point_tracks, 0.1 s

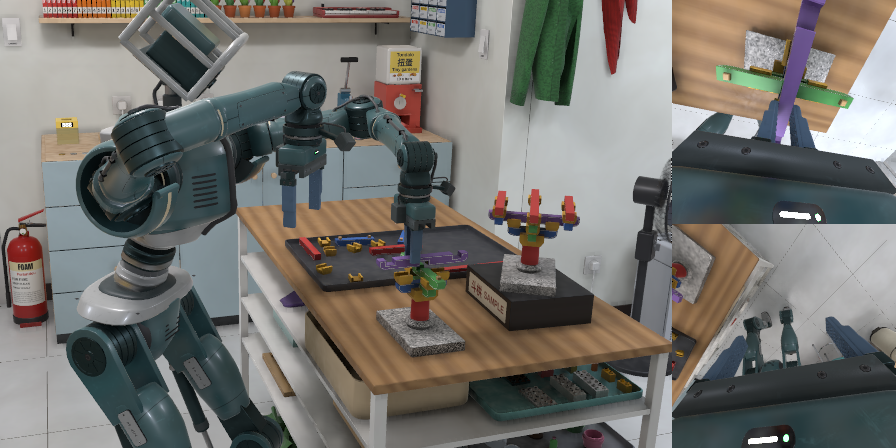R -58 -22 1468, -2 96 29, -33 27 -91, 110. L 158 65 1749, -1 95 30, 32 29 -90, 17. Base. Camera 1551, 2 -96 -29
0: (302.2, 142.0, 1.433)
1: (314.7, 200.9, 1.527)
2: (287.6, 220.1, 1.410)
10: (413.5, 198.7, 1.713)
11: (415.1, 257.5, 1.732)
12: (407.9, 251.7, 1.766)
base: (0.000, 0.000, 0.000)

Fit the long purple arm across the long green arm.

10: (413.3, 199.8, 1.713)
11: (414.5, 258.2, 1.735)
12: (408.0, 253.0, 1.765)
